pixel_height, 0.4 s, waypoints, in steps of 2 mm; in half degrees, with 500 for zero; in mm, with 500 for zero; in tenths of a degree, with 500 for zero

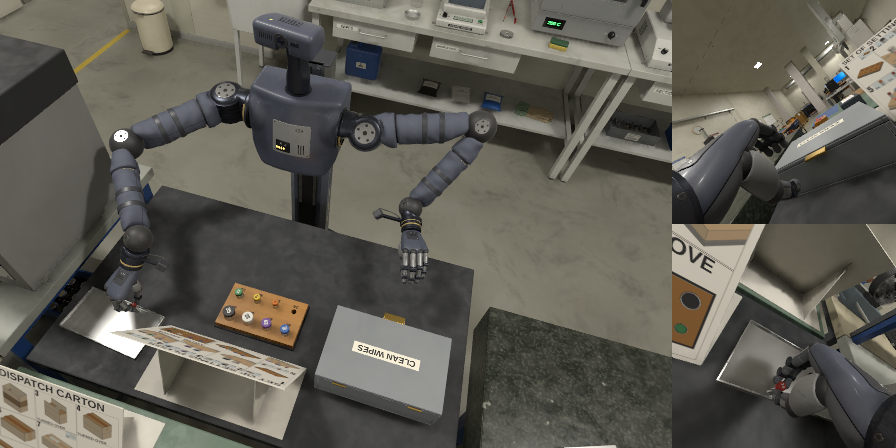R -521 1159 615, 0 100 0, -52 0 -85, 6, tips 15 34 124, 25 54 126, 7 55 125, -10 40 60, -21 41 54. L 265 1048 673, -4 70 -72, 4 72 69, 50, tips 15 -15 124, 21 -79 126, 4 -79 125, -12 -80 122, -27 -82 110. Base. Camera 2005, 5 77 63, 100 -6 0

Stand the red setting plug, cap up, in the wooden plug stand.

R130299435500500500494t501510497i498494498m499496498r500501497l500501497 L404276479500500500499t500499500i500500500m500500500r500500500l500500500 B500500500
